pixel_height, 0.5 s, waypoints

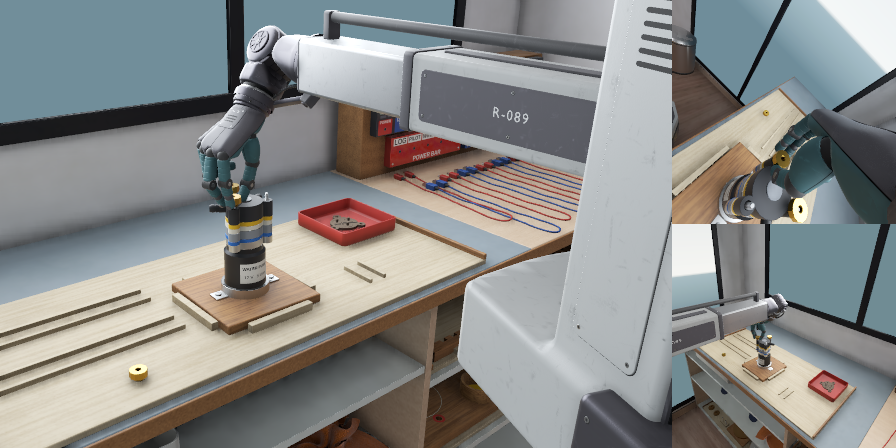R -143 372 1002, 2 100 0, -63 1 -78, 18, tips 14 31 121, 23 64 122, 7 65 123, -8 30 75, -17 31 66. Base. Camera 572, 1 38 92, 100 -3 0

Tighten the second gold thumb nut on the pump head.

R232196200502635501485t502514495i499493498m499492497r500498493l502499492 B501499500
